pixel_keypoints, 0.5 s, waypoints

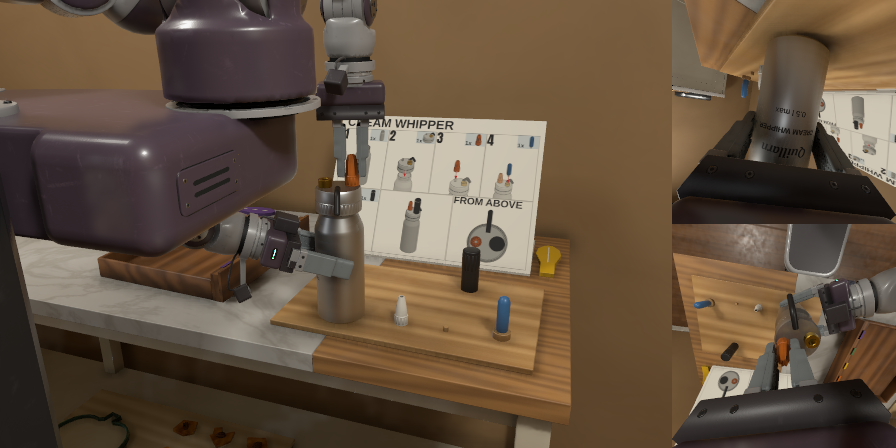R 23 -84 824, 3 94 34, -100 1 5, 20. L 5 53 873, 94 24 25, -16 -33 93, 76. Base. Camera 447, -2 -94 -33

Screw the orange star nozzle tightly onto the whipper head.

R513291500518418490511413508 L428521498497535495507565506 B500500500
